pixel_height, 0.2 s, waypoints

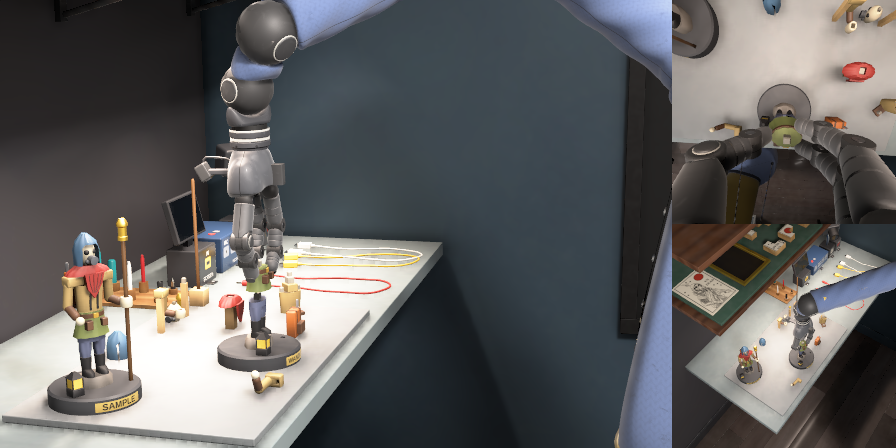R -127 386 1599, 2 100 2, 25 -2 97, 27, tips 0 -26 175, 15 23 177, -15 25 178. Base. Camera 548, 0 20 98, 100 2 0

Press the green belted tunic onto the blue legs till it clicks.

R255262163500500500485t500525490i500479492m500476491 B500500500
